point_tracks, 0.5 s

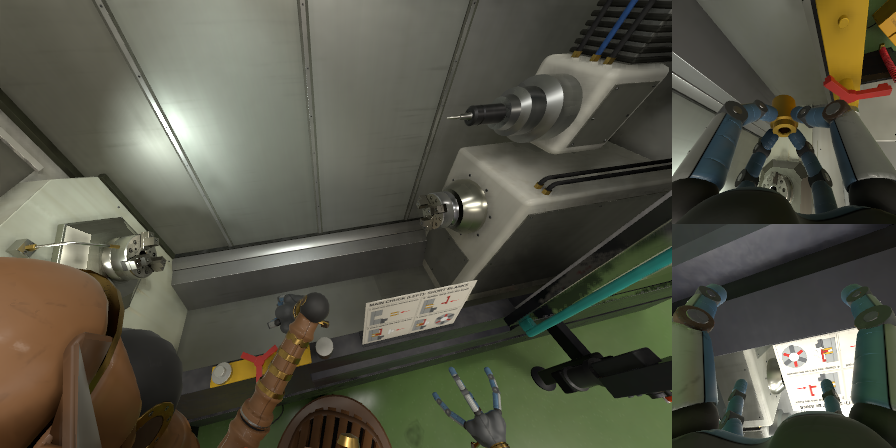R 484 618 861, -13 -43 89, -54 -73 -43, 195, tips 0 -110 179, 110 0 179, 0 109 179, -109 0 179. L -197 350 842, -49 42 77, 42 88 -21, 32, tips 0 27 178, 27 1 178, 0 -25 177, -23 0 177. Base. Head 14 46. Camera 1334, 0 -70 -72
0: (483.4, 421.9, 0.754)
1: (468.8, 394.8, 0.907)
2: (452.1, 371.3, 0.815)
3: (0.000, -0.110, 0.179)
4: (0.110, 0.000, 0.179)
5: (0.000, 0.109, 0.179)
6: (-0.109, 0.000, 0.179)
10: (293.7, 312.7, 0.750)
11: (285.3, 323.0, 0.837)
12: (280.1, 309.5, 0.848)
13: (0.000, 0.027, 0.178)
14: (0.027, 0.001, 0.178)
15: (0.000, -0.025, 0.177)
16: (-0.023, 0.000, 0.177)
base: (0.000, 0.000, 0.000)
head: (0.245, 0.800)

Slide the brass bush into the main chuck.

0: (483.4, 421.9, 0.754)
1: (468.8, 394.7, 0.907)
2: (452.1, 371.3, 0.815)
4: (0.109, 0.000, 0.179)
10: (286.2, 283.1, 0.820)
11: (268.3, 292.6, 0.886)
12: (264.7, 283.8, 0.886)
13: (0.000, 0.005, 0.165)
14: (-0.004, 0.000, 0.159)
15: (0.001, 0.003, 0.160)
16: (0.002, 0.002, 0.162)
